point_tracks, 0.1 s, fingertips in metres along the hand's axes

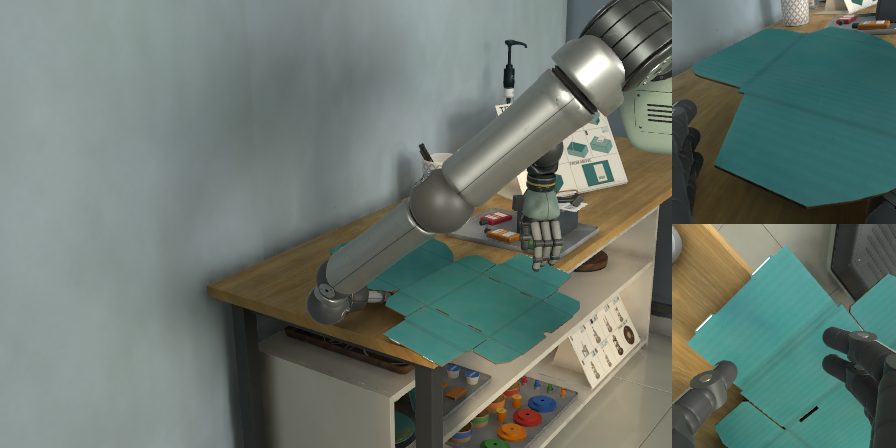R 429 60 1834, 0 93 37, 21 36 -91, 67, tips 0 -47 145, 23 38 147, 0 38 147, -23 60 147. L 47 130 1769, 27 -7 96, 94 26 -24, 126, tips 0 76 145, 23 -74 147, 0 -74 147, -23 -74 147. Base. Camera 1473, -4 -95 -32
0: (538.3, 198.6, 1.790)
1: (524.9, 243.2, 1.874)
2: (542.0, 258.8, 1.795)
3 thumb: (0.000, -0.047, 0.145)
4 index: (0.023, 0.038, 0.147)
5 middle: (0.000, 0.038, 0.147)
6 ring: (-0.023, 0.060, 0.147)
10: (342.6, 293.9, 1.654)
11: (390.9, 295.0, 1.751)
12: (324.9, 275.8, 1.787)
13 thumb: (0.000, 0.076, 0.145)
14 index: (0.023, -0.074, 0.147)
15 middle: (0.000, -0.074, 0.147)
16 ring: (-0.023, -0.074, 0.147)
base: (0.000, 0.000, 0.000)

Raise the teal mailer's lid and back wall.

0: (521.5, 200.5, 1.779)
1: (517.6, 247.6, 1.854)
2: (518.9, 260.6, 1.781)
3 thumb: (0.000, -0.040, 0.145)
4 index: (0.023, 0.036, 0.147)
5 middle: (0.000, 0.036, 0.147)
10: (342.7, 293.9, 1.654)
11: (391.0, 295.0, 1.751)
12: (325.1, 275.8, 1.787)
13 thumb: (0.000, 0.075, 0.145)
